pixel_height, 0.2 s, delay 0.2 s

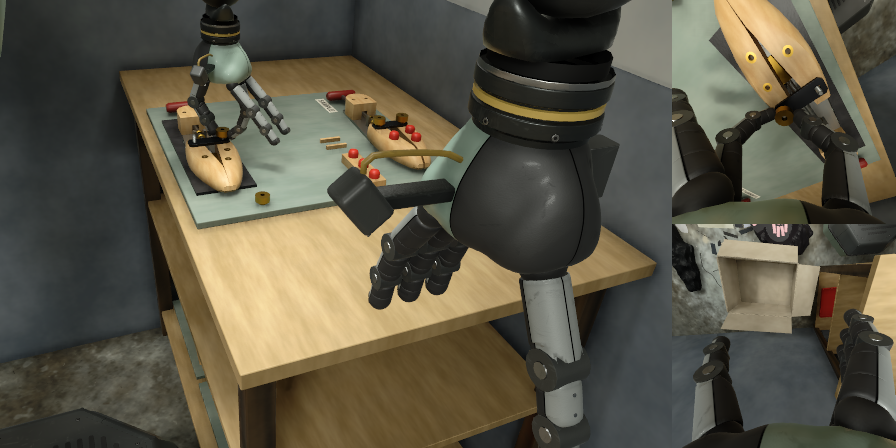R 97 246 259, 0 100 0, -41 0 91, 126, tips 0 -75 145, 23 74 147, 0 74 147, -23 74 147. L -166 397 922, -2 100 1, -95 -2 30, 17, tips 0 19 145, 23 -101 130, 0 -16 147, -23 -101 130. Base. Camera 467, 3 53 85, 100 -6 0

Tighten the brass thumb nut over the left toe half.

R472352220 L221127070500600500484t500487495i500511509m500519492r500511509 B500500500
